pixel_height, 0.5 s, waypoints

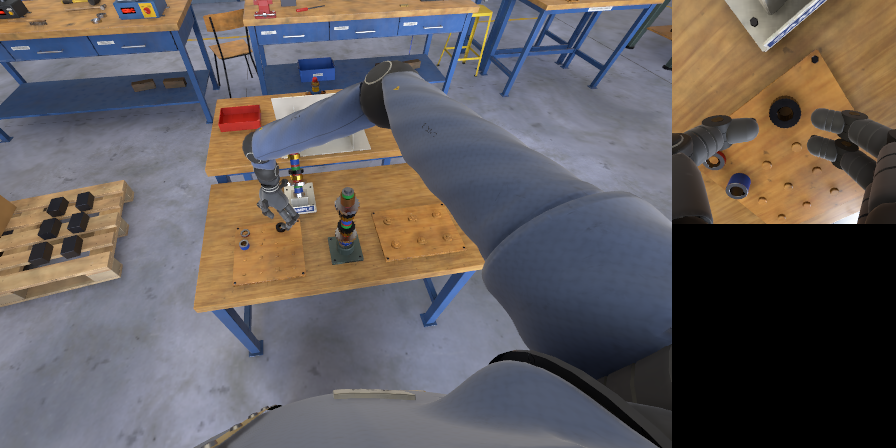R -221 876 684, -1 100 0, 86 0 -52, 49, tips 0 -37 160, 15 35 161, -15 35 161. Base. Head -11 52. Camera 931, 0 80 61, 100 0 0

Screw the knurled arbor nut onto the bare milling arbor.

R280226014501499500501t500501499i500500500m500499500 B500500500
